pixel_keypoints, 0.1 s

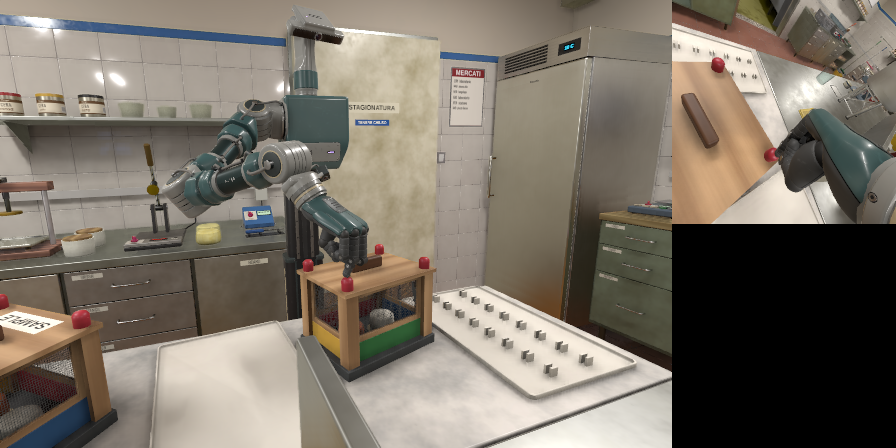R 21 84 616, 4 98 18, 90 4 -44, 0, tips 21 44 80, 18 43 123, 6 43 74, -10 40 66, -22 39 60. Base. Camera 406, -2 -98 -19

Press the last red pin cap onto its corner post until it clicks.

R504491510501589512511591512t500501500i499506502m500500500r500500501l500500500 B500500500
